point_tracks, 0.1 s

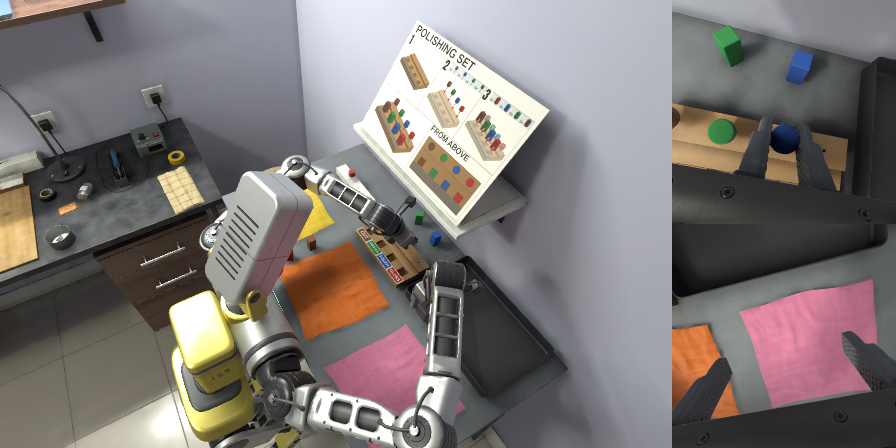R 223 236 980, 1 63 78, 48 68 -55, 110. L 229 44 1271, 52 29 80, 48 68 -56, 24. Base. Camera 1881, -1 -63 -78
0: (438.6, 298.0, 0.887)
1: (413.0, 301.0, 1.016)
2: (446.2, 345.9, 0.944)
10: (393.8, 225.9, 1.174)
11: (413.7, 242.2, 1.258)
12: (405.4, 232.3, 1.283)
base: (0.000, 0.000, 0.000)

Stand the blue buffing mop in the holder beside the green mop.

0: (438.6, 298.0, 0.887)
1: (413.1, 301.0, 1.017)
2: (446.2, 345.8, 0.945)
10: (392.9, 227.0, 1.177)
11: (412.9, 242.5, 1.262)
12: (405.2, 233.2, 1.284)
